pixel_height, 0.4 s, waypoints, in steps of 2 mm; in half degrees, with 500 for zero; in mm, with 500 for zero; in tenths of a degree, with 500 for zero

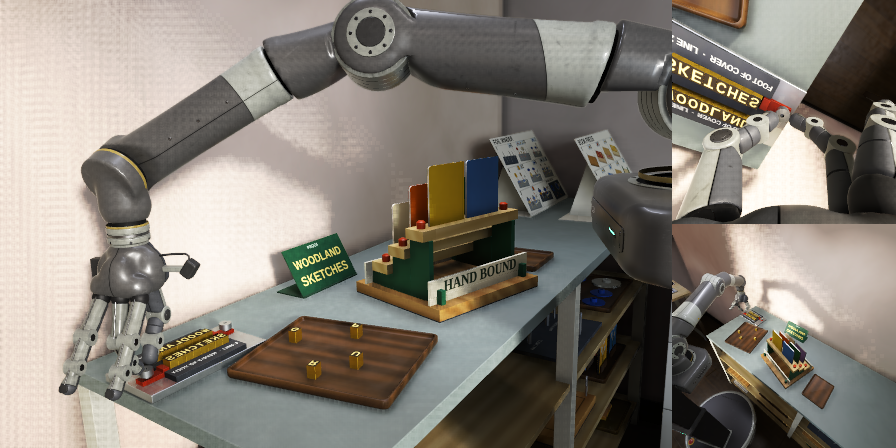R -310 360 798, -1 100 -2, -22 -2 -97, 13, tips 0 -19 176, 30 116 164, 0 17 178, -30 125 157. Base. Camera 1297, -1 21 98, 100 5 0

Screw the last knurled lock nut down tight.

R143356468500466500487t500508500i500508493m500493500r500500500 B500500500
